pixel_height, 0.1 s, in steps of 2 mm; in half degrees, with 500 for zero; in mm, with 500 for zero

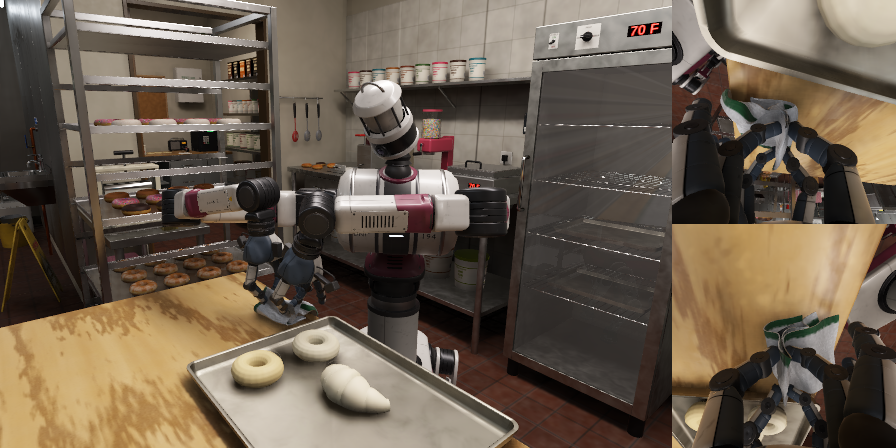R -156 403 936, 5 100 -4, 66 0 75, 1, tips 0 -12 142, 23 78 145, 0 7 143, -23 78 145. L -103 403 885, -29 92 26, -66 0 -75, 3, tips 0 12 143, 23 -85 142, 0 -9 144, -23 -87 141. Camera 1350, 0 24 97, 100 0 0

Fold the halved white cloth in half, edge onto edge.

R261302468500500500499t500517491i500500500m500474484r500500500 L281312468501500501497t500481490i500500500m500526484r500498498
